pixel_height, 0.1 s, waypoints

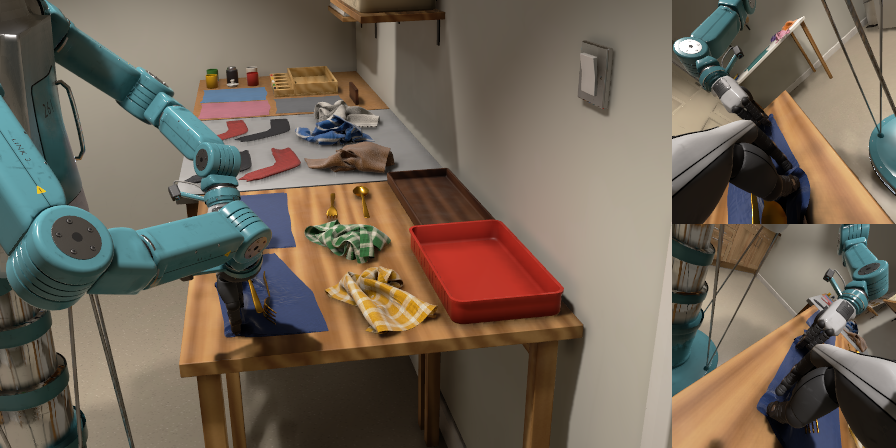R -185 588 1079, 1 100 0, -23 0 97, 5, tips 15 31 125, 16 59 126, 6 43 74. L -222 588 1228, 1 100 0, -23 0 97, 2, tips 15 -34 125, 16 -59 126, 6 -44 74. Base. Camera 603, -1 37 93, 100 3 0

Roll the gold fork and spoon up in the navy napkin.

R234321012500500500495t500506500i501492500m500500500 L223283012500500500499t500492500i500508500m500500499 B500500500
